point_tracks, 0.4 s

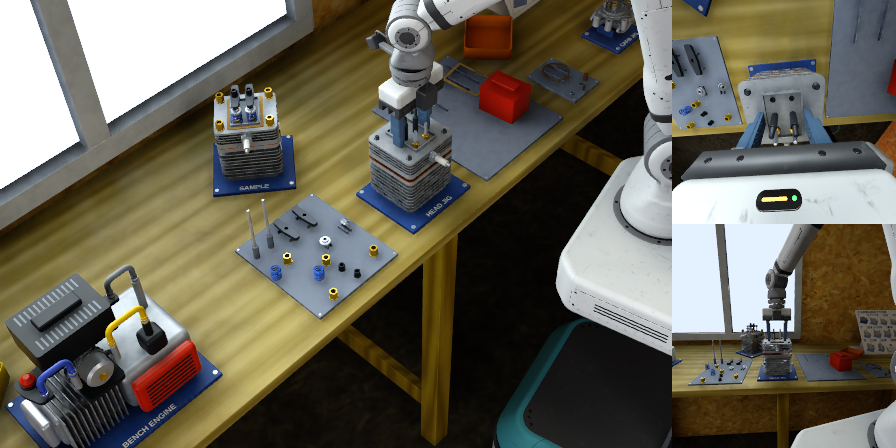R 130 -162 1625, 6 67 74, 71 -55 44, 54. Base. Camera 1247, -6 -67 -74
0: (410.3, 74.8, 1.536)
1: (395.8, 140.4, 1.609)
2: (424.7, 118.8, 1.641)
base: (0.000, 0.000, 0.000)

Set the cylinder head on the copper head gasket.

0: (410.5, 76.9, 1.539)
1: (397.9, 140.7, 1.614)
2: (422.7, 122.1, 1.642)
